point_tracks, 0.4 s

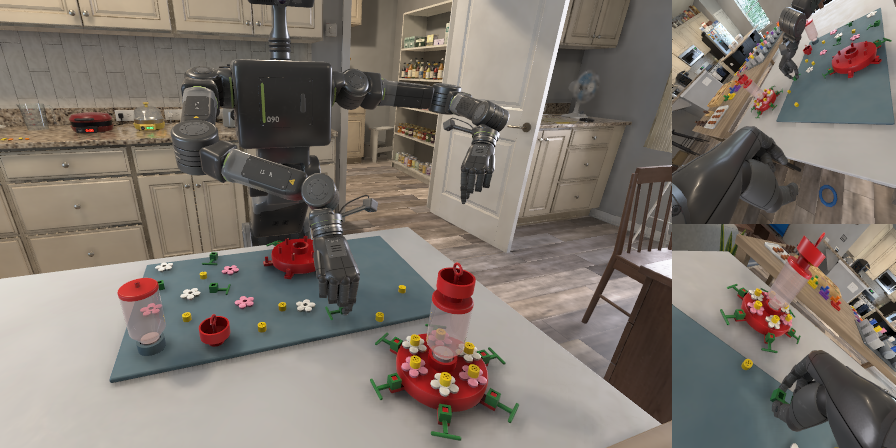R 14 158 695, -2 92 39, 32 38 -87, 3, tips 15 34 124, 16 60 125, 6 43 72, -10 40 63, -21 39 57. L 345 -74 945, -2 92 39, 46 -34 82, 16, tips 15 -25 125, 15 -69 125, 6 -43 74, -10 -41 65, -22 -39 60. Base. Camera 462, 2 -92 -39
0: (344.0, 249.1, 0.647)
1: (340.1, 300.2, 0.705)
2: (344.1, 307.1, 0.685)
3: (0.015, 0.034, 0.124)
4: (0.016, 0.060, 0.125)
5: (0.006, 0.043, 0.072)
6: (-0.010, 0.040, 0.063)
7: (-0.021, 0.039, 0.057)
10: (472.6, 150.3, 0.898)
11: (465.7, 193.5, 0.959)
12: (463.5, 197.2, 0.930)
13: (0.015, -0.025, 0.125)
14: (0.015, -0.069, 0.125)
15: (0.006, -0.043, 0.074)
16: (-0.010, -0.041, 0.065)
17: (-0.022, -0.039, 0.060)
base: (0.000, 0.000, 0.000)

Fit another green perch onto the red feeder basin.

0: (315.8, 225.0, 0.692)
1: (312.8, 275.8, 0.746)
2: (319.1, 279.6, 0.733)
3: (0.015, 0.043, 0.122)
4: (0.017, 0.051, 0.124)
5: (0.006, 0.043, 0.067)
6: (-0.010, 0.040, 0.059)
7: (-0.021, 0.039, 0.054)
10: (472.3, 150.1, 0.897)
11: (465.4, 193.3, 0.959)
12: (463.2, 197.0, 0.930)
14: (0.014, -0.069, 0.125)
15: (0.006, -0.044, 0.074)
16: (-0.010, -0.041, 0.066)
17: (-0.021, -0.039, 0.059)
